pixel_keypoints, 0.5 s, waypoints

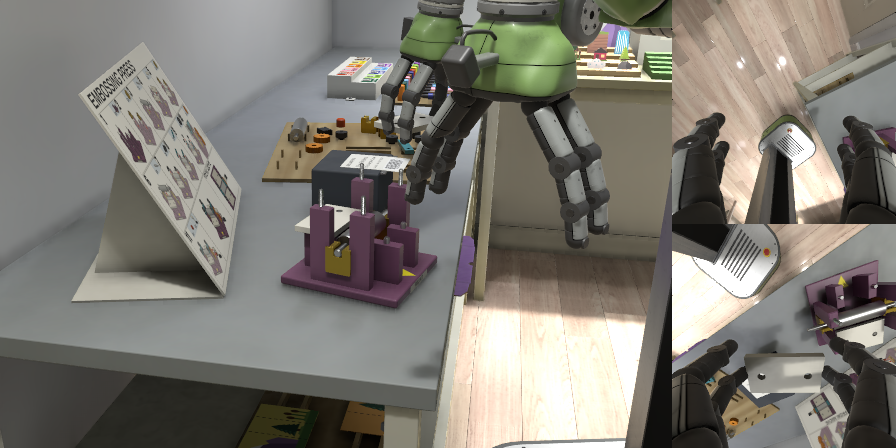R 121 -141 1051, -9 90 43, -69 26 -68, 102, tips 18 -59 146, 18 59 147, -18 51 146, -18 -51 147. L 136 -17 623, 0 93 36, -75 -24 62, 126, tips 18 74 147, 18 -74 147, -18 -74 147, -18 74 147. Base. Camera 1229, 0 -93 -36

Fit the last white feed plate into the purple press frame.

R595274362595398385559441350t500500500i500501500m500482500r500518500 L675249499591441499747500499 B500500500
